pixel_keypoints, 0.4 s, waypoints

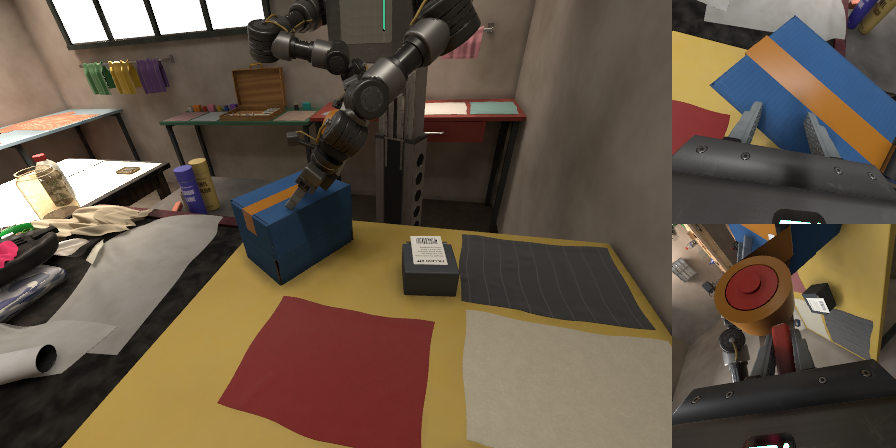R 73 -311 908, 5 84 -54, 47 45 76, 22. L -97 -65 771, -56 58 60, 28 -54 79, 59. Base. Camera 1366, -8 -84 -54

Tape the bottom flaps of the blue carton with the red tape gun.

R519299496522335507525341489 L486414505467451509454477503 B500500500
